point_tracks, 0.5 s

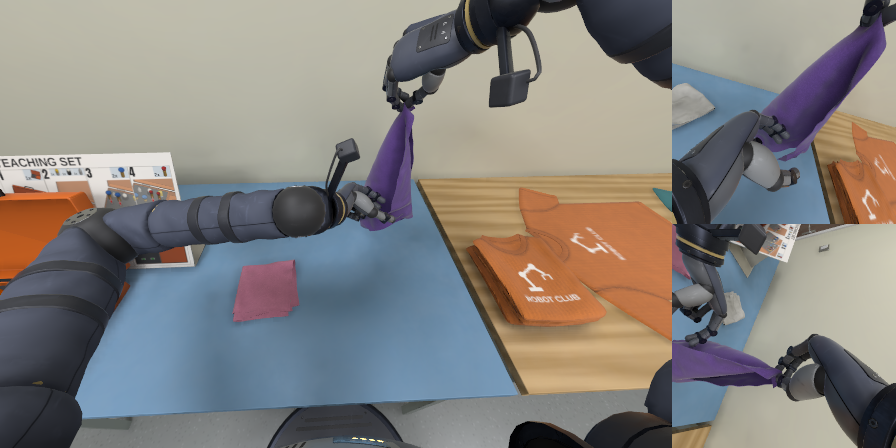R 126 -213 391, 19 6 98, -96 -19 20, 0, tips 16 44 122, 23 57 125, 5 53 122, -10 43 56, -22 42 51. L 100 -30 475, 85 30 43, 20 57 -79, 47, tips 15 -15 124, 24 -78 125, 6 -78 125, -10 -40 66, -21 -39 59. Base. Head -3 46. Camera 531, 0 -70 -72
0: (419.7, 42.0, 0.273)
1: (413.1, 101.2, 0.389)
2: (401.3, 100.2, 0.393)
3: (0.016, 0.044, 0.122)
4: (0.023, 0.057, 0.125)
5: (0.005, 0.053, 0.122)
6: (-0.010, 0.043, 0.056)
7: (-0.022, 0.042, 0.051)
10: (334.0, 188.0, 0.423)
11: (388.5, 217.6, 0.448)
12: (376.7, 201.0, 0.501)
13: (0.015, -0.015, 0.124)
14: (0.024, -0.078, 0.125)
15: (0.006, -0.078, 0.125)
16: (-0.010, -0.040, 0.066)
17: (-0.021, -0.039, 0.059)
base: (0.000, 0.000, 0.000)
head: (-0.051, 0.800)

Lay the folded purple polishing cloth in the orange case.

0: (420.1, 42.1, 0.273)
1: (413.3, 101.3, 0.389)
2: (401.6, 100.3, 0.393)
3: (0.017, 0.051, 0.119)
4: (0.022, 0.053, 0.123)
6: (-0.011, 0.043, 0.056)
7: (-0.021, 0.042, 0.051)
10: (346.9, 194.7, 0.438)
11: (397.7, 221.4, 0.468)
12: (387.2, 207.4, 0.513)
13: (0.015, -0.022, 0.124)
14: (0.024, -0.073, 0.125)
15: (0.006, -0.074, 0.125)
17: (-0.021, -0.039, 0.060)
